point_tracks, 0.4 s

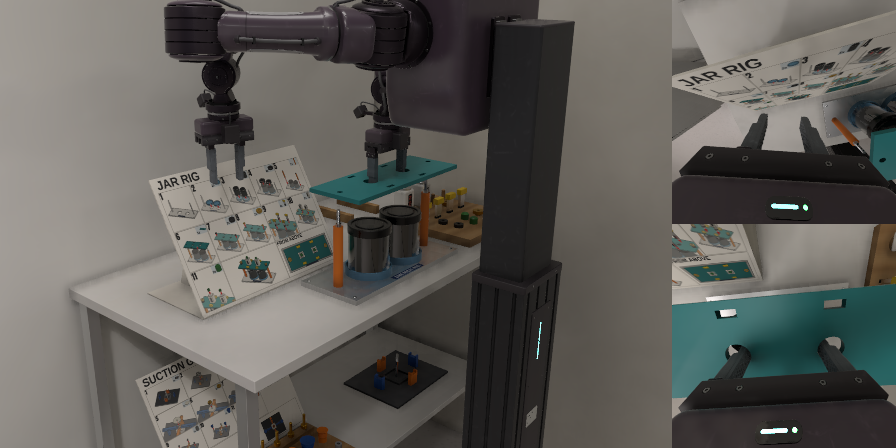R 117 -103 1684, 0 94 34, 66 -25 71, 91. L -226 -100 1524, 0 94 34, 87 -17 46, 46. Base. Camera 653, 0 -94 -33
0: (387.1, 126.4, 1.644)
1: (370.9, 183.4, 1.645)
2: (400.5, 173.1, 1.724)
10: (222.7, 117.2, 1.483)
11: (240.5, 172.4, 1.539)
12: (210.6, 176.8, 1.509)
base: (0.000, 0.000, 0.000)

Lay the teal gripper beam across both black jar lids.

0: (386.3, 131.7, 1.632)
1: (372.2, 188.3, 1.638)
2: (397.7, 179.4, 1.706)
10: (222.9, 117.3, 1.483)
11: (240.7, 172.5, 1.539)
12: (210.7, 176.9, 1.509)
